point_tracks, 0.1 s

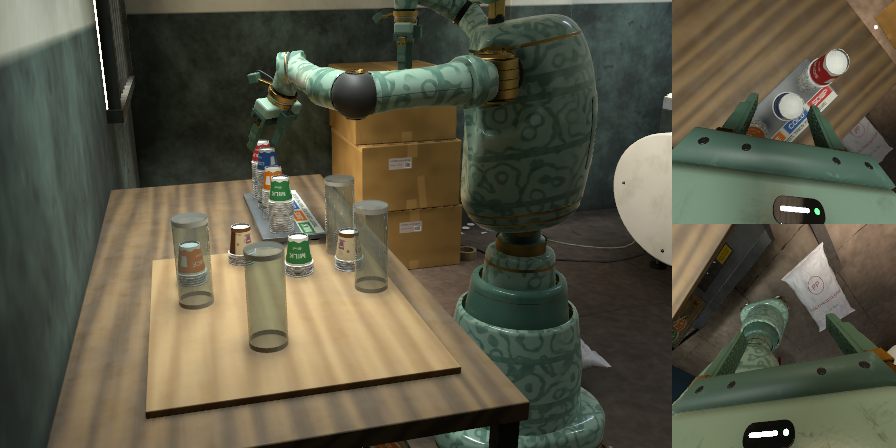R 197 -450 1959, 2 95 31, 26 -31 92, 110. L -173 -198 1665, -36 72 59, 67 -24 70, 69. Base. Camera 519, -2 -95 -31
0: (404.6, 21.5, 1.921)
1: (400.2, 67.6, 1.900)
2: (407.7, 63.1, 2.019)
10: (279.0, 100.6, 1.594)
11: (276.8, 138.6, 1.696)
12: (249.6, 144.4, 1.634)
base: (0.000, 0.000, 0.000)

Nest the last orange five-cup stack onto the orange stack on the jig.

0: (404.7, 21.4, 1.921)
1: (400.2, 67.5, 1.899)
2: (407.7, 63.1, 2.018)
10: (275.6, 92.2, 1.561)
11: (271.2, 131.7, 1.662)
12: (245.2, 137.7, 1.594)
